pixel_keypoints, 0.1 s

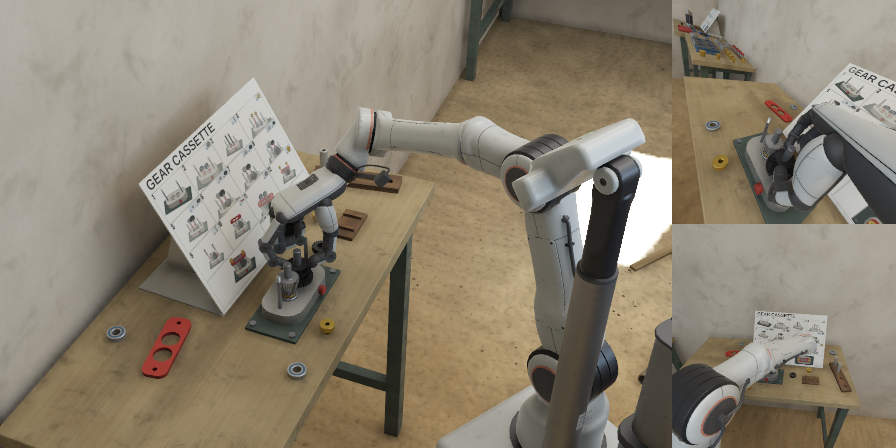R -72 83 1798, -7 94 34, -95 5 -32, 22, tips 24 37 155, 24 97 157, 9 64 90, -14 61 80, -31 59 73. Base. Camera 1246, -1 -79 -62

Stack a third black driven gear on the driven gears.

R465472499473560499449563498t500497500i500503500m500500501r500500500l500500501 B500500500
